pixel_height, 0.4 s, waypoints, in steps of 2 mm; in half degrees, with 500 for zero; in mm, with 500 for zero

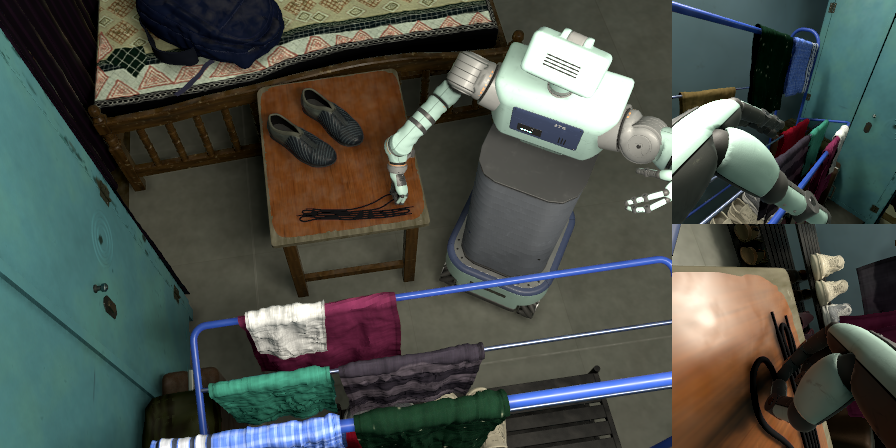R 63 2020 1156, -36 93 -11, 37 3 -93, 0, tips 14 32 91, 16 44 92, 5 36 60. L 548 1280 744, -81 49 32, 44 14 89, 81, tips 13 10 103, 18 -89 104, 3 -89 105. Camera 2578, -6 88 47, 100 7 0

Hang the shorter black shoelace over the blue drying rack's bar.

R393192303t501504498i501496498m500500496 L635186649t500500500
